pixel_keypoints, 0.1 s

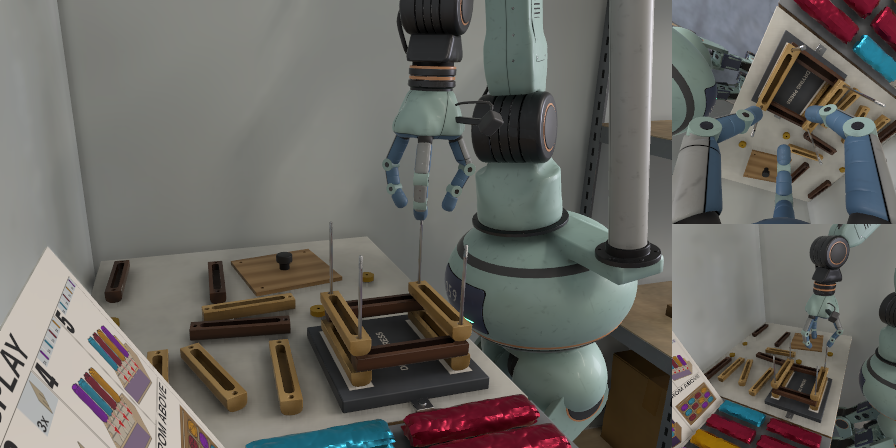R 118 -29 794, -2 96 28, -96 6 -27, 56, tips 0 -36 147, 31 18 147, -31 18 147. Base. Camera 444, 0 -95 -31

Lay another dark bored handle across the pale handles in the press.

R555317519574447518526451521t500500500i500500500 B500500500
